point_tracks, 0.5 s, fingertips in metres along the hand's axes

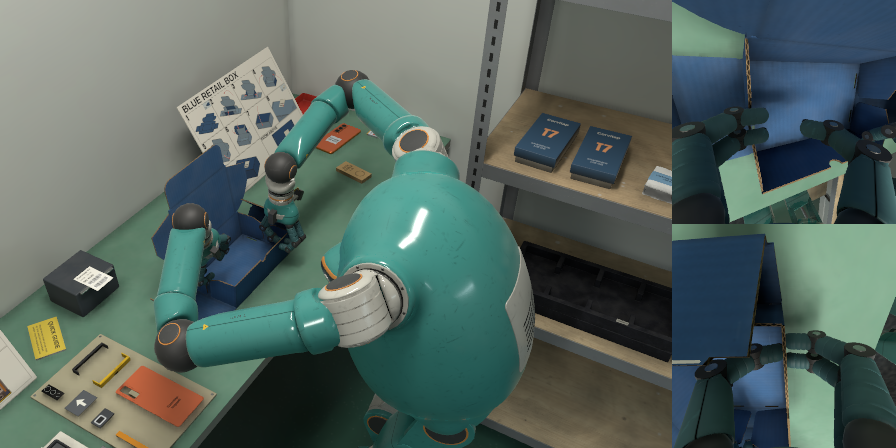R -134 54 1754, -4 78 63, 87 34 -37, 0, tips 0 -8 128, 12 8 129, -12 7 130. L -286 101 1664, 6 46 89, 53 -77 37, 31, tips 0 25 130, 12 -23 130, -12 -23 130. Base. Camera 1201, -1 -78 -63
0: (280.3, 206.6, 1.678)
1: (277.5, 243.5, 1.758)
2: (284.3, 246.3, 1.750)
3 thumb: (0.000, -0.008, 0.128)
4 index: (0.012, 0.008, 0.129)
5 middle: (-0.012, 0.007, 0.130)
10: (201.9, 243.8, 1.558)
11: (219.6, 257.6, 1.673)
12: (206.9, 274.6, 1.655)
13 thumb: (0.000, 0.025, 0.130)
14 index: (0.012, -0.023, 0.130)
15 middle: (-0.012, -0.023, 0.130)
base: (0.000, 0.000, 0.000)

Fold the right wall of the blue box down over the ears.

0: (279.4, 207.3, 1.681)
1: (276.8, 244.1, 1.760)
2: (283.6, 246.9, 1.753)
3 thumb: (0.000, 0.003, 0.120)
4 index: (0.012, 0.001, 0.126)
5 middle: (-0.012, -0.003, 0.125)
10: (199.5, 243.6, 1.561)
11: (220.6, 258.3, 1.675)
12: (207.6, 276.7, 1.655)
13 thumb: (0.000, 0.026, 0.130)
14 index: (0.012, -0.026, 0.132)
15 middle: (-0.012, -0.025, 0.131)
